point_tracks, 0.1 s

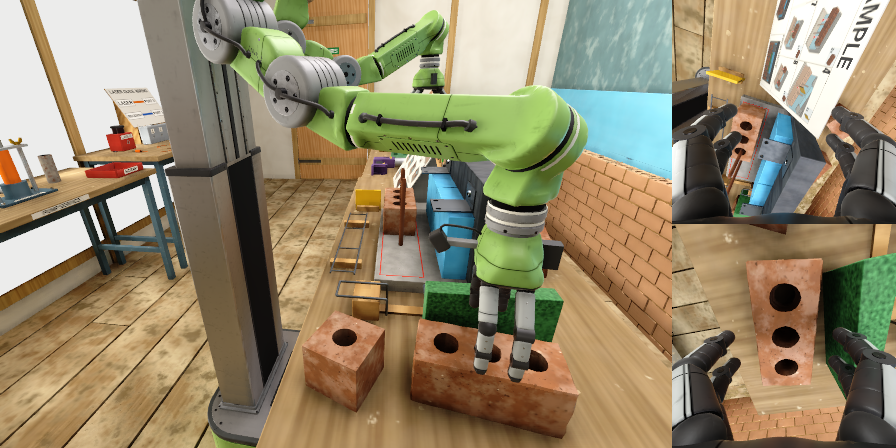R 208 140 430, 4 92 40, 32 -39 87, 109, tips 18 -63 146, 18 63 147, -18 63 147, -18 -63 147. L 291 -341 1051, 4 92 40, 99 -9 11, 106, tips 18 61 146, 18 -61 147, -18 -61 147, -18 61 147. Base. Camera 1167, -3 -92 -40
0: (507.1, 248.5, 0.383)
1: (497.5, 366.1, 0.374)
2: (487.2, 299.8, 0.486)
3: (0.018, -0.063, 0.146)
4: (0.018, 0.063, 0.147)
5: (-0.018, 0.063, 0.147)
6: (-0.018, -0.063, 0.147)
10: (427.5, 77.5, 1.003)
11: (443.1, 117.0, 1.058)
12: (405.9, 119.0, 1.044)
13: (0.018, 0.061, 0.146)
14: (0.018, -0.061, 0.147)
15: (-0.018, -0.061, 0.147)
16: (-0.018, 0.061, 0.147)
base: (0.000, 0.000, 0.000)

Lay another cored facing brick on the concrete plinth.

0: (506.1, 261.5, 0.390)
1: (495.5, 376.7, 0.382)
2: (485.8, 308.9, 0.494)
5: (-0.018, 0.063, 0.146)
10: (427.6, 77.5, 1.003)
11: (443.2, 117.1, 1.058)
12: (406.0, 119.1, 1.044)
